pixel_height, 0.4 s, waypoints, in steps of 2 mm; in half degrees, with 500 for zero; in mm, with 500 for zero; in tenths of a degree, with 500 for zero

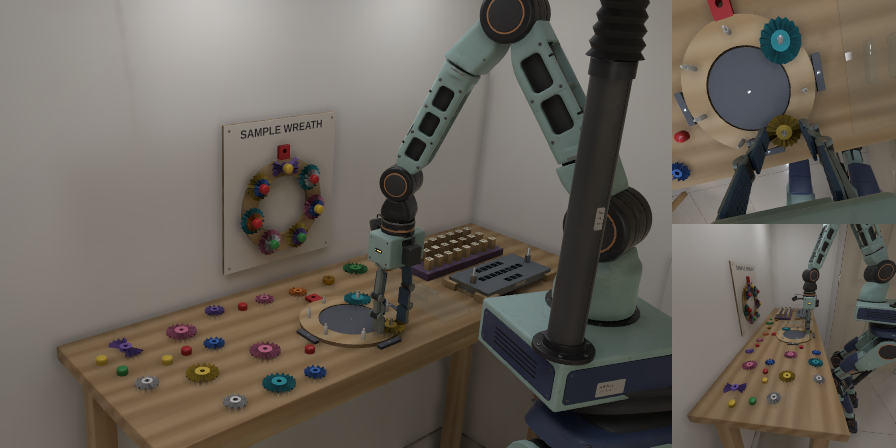R 141 677 1306, 0 100 0, 76 0 65, 54. Base. Camera 1490, 2 35 94, 100 -5 0

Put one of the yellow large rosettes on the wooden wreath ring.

R390316406500500500495
